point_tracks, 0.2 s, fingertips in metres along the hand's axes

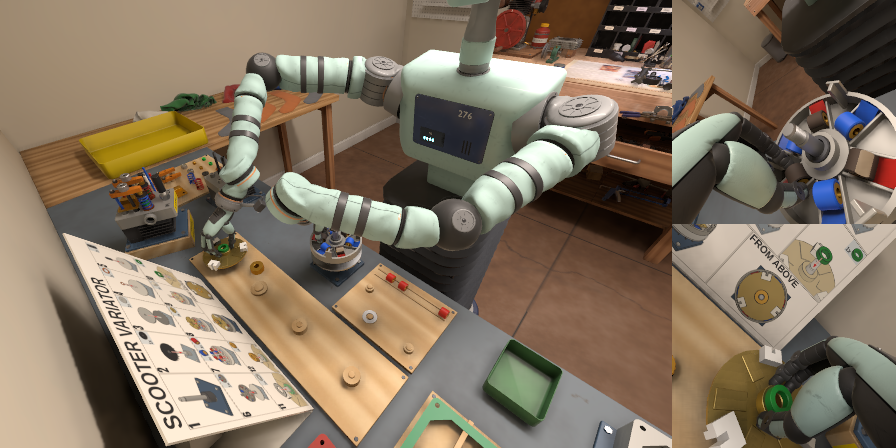R -288 64 771, 2 76 65, -76 44 -49, 23, tips 12 20 104, 20 55 105, 5 56 105. L -33 27 716, 4 75 66, -26 64 -72, 7, tips 13 -25 105, 13 -53 105, 6 -37 63. Base. Camera 580, -4 -75 -66
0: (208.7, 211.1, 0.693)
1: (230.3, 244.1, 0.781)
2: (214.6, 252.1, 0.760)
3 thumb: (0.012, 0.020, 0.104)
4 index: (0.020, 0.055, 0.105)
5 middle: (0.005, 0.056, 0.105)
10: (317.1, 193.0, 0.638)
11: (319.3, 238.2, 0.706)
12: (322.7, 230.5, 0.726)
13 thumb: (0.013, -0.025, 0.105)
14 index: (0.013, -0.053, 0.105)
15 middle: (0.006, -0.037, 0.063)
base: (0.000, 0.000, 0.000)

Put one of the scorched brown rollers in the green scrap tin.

0: (208.7, 210.8, 0.692)
1: (227.5, 245.2, 0.777)
2: (217.5, 250.3, 0.763)
3 thumb: (0.013, 0.034, 0.101)
4 index: (0.019, 0.047, 0.103)
5 middle: (0.005, 0.050, 0.103)
10: (317.2, 192.5, 0.637)
11: (319.8, 236.7, 0.708)
12: (322.3, 231.1, 0.723)
13 thumb: (0.015, -0.040, 0.100)
14 index: (0.015, -0.042, 0.101)
15 middle: (0.006, -0.037, 0.060)
